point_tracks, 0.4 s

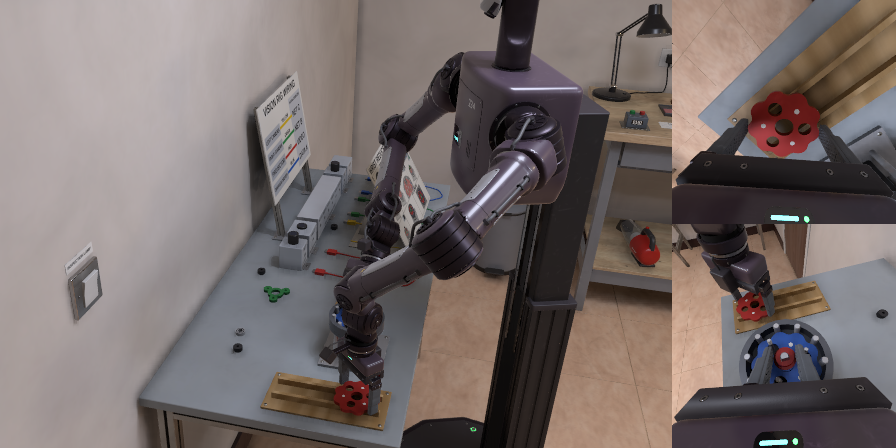R 49 209 1637, -31 92 -24, -91 -22 34, 32. L 48 367 1510, -3 88 47, -54 -41 74, 101. Base. Camera 1069, 3 -88 -47
0: (371.1, 264.3, 1.666)
1: (366.2, 314.8, 1.628)
2: (345.9, 309.1, 1.646)
10: (359.5, 348.1, 1.454)
11: (341.9, 376.1, 1.555)
12: (373.1, 409.0, 1.466)
base: (0.000, 0.000, 0.000)

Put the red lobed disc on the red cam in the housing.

0: (371.0, 257.2, 1.658)
1: (366.0, 307.9, 1.620)
2: (345.7, 302.2, 1.638)
10: (360.0, 340.2, 1.445)
11: (343.0, 370.0, 1.543)
12: (372.1, 400.0, 1.462)
